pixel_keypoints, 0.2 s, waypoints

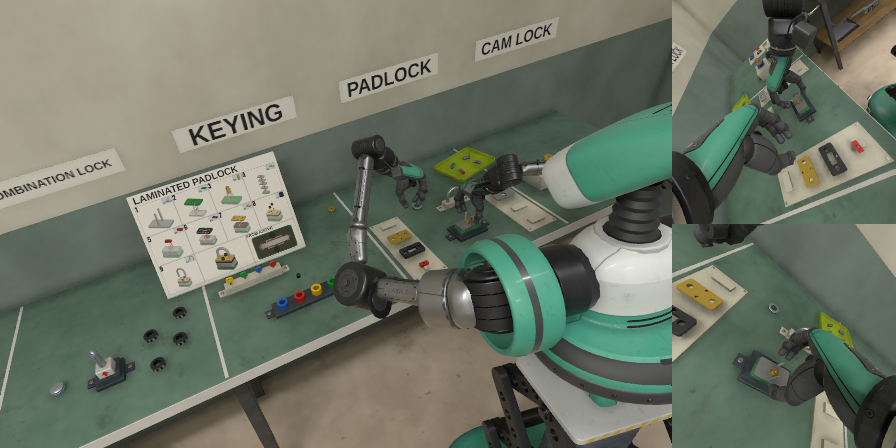R 382 -29 1204, 11 77 62, -40 -54 74, 49, tips 15 15 124, 24 79 125, 7 79 125, -10 40 66, -22 39 59. L 203 -60 1127, 13 77 63, -90 35 -24, 19, tips 15 -30 124, 24 -64 126, 6 -64 125, -10 -40 66, -22 -39 59. Camera 1701, -13 -77 -62

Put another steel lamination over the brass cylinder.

R640411493643473496630457491t500500500i500500500m500500500r500500499l500500500 L573408500t500499500m500499500r500500500l500500500
